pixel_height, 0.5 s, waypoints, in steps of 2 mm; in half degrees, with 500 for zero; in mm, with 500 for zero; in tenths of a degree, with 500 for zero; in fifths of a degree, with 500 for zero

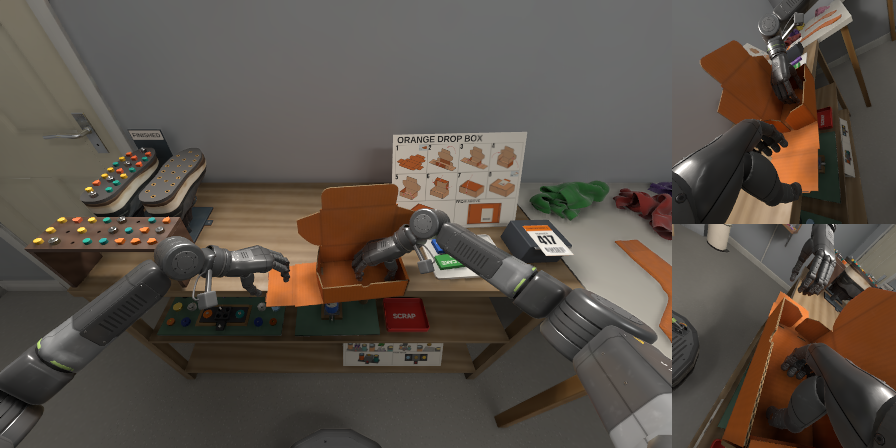R 105 592 414, 0 100 0, -100 0 9, 56, tips 16 12 124, 21 85 125, 4 81 125, -13 85 121, -27 87 109. L -158 542 358, 17 98 9, -85 19 -50, 56, tips 15 -12 125, 21 -82 125, 4 -83 125, -13 -83 121, -28 -85 109. Base. Head 0 42. Camera 1409, 0 69 73, 100 0 0

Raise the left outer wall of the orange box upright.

R373279403499500498502t499499500i500499500m500502500r500500500l500500500 L256336409518499489501i500500500m500500500r500500500l500501500 B500500500
